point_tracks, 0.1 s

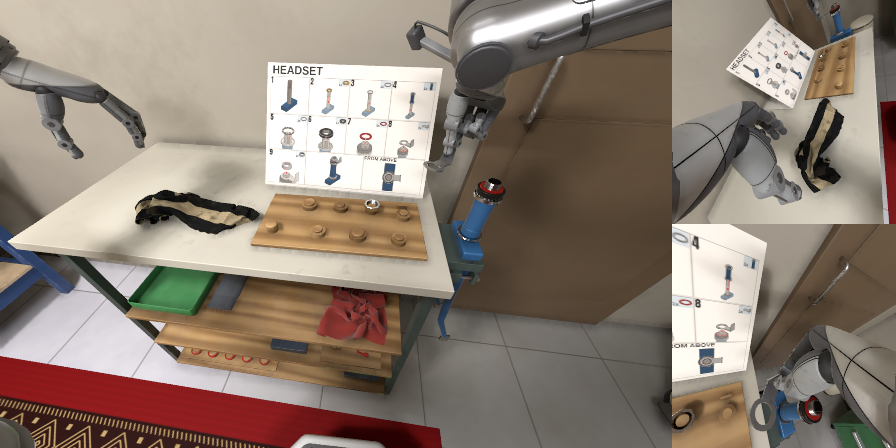R 220 -143 482, -10 75 65, 76 -36 54, 0, tips 18 45 134, 18 57 135, 7 49 68, -11 47 60. L -434 -149 482, 0 74 67, -82 38 -42, 81, tips 11 -2 134, 25 -100 136, 7 -100 135, -11 -100 131. Base. Head 5 42. Camera 390, 0 -74 -67
0: (480.7, 76.9, 0.404)
1: (447.8, 149.1, 0.477)
2: (453.3, 146.9, 0.487)
3: (0.018, 0.045, 0.134)
4: (0.018, 0.057, 0.135)
5: (0.007, 0.049, 0.068)
6: (-0.011, 0.047, 0.060)
10: (60.8, 72.8, 0.401)
11: (72.8, 151.7, 0.460)
12: (137.2, 138.3, 0.503)
13: (0.011, -0.002, 0.134)
14: (0.025, -0.100, 0.136)
15: (0.007, -0.100, 0.135)
16: (-0.011, -0.100, 0.131)
base: (0.000, 0.000, 0.000)
head: (0.088, 0.732)

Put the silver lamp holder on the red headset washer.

0: (534.5, 54.8, 0.358)
1: (484.3, 136.7, 0.434)
2: (493.2, 136.9, 0.440)
3: (0.021, 0.073, 0.121)
4: (0.024, 0.029, 0.120)
10: (61.0, 72.9, 0.401)
11: (73.1, 151.7, 0.461)
12: (137.3, 138.4, 0.504)
13: (0.011, -0.001, 0.134)
14: (0.025, -0.100, 0.135)
